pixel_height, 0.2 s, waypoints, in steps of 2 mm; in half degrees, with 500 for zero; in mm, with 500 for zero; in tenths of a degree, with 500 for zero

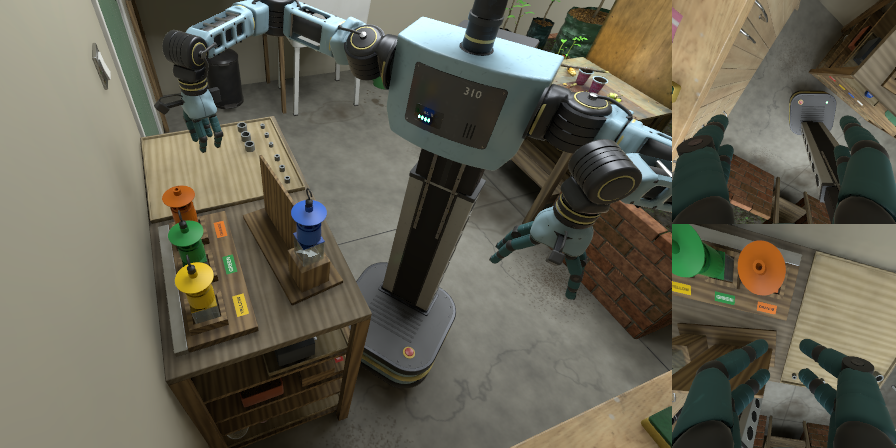R -287 602 816, 0 100 0, -57 0 82, 32, tips 19 -24 131, 19 24 131, -19 24 131, -19 -24 131. L 384 556 422, 0 100 0, -84 0 54, 112, tips 19 66 131, 19 -66 131, -19 -66 131, -19 66 131. Base. Camera 1708, 4 74 68, 100 -5 0

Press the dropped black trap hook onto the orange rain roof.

R205138553500500500500i500500500m500500500r500501500 L535266576500500500500 B472468499
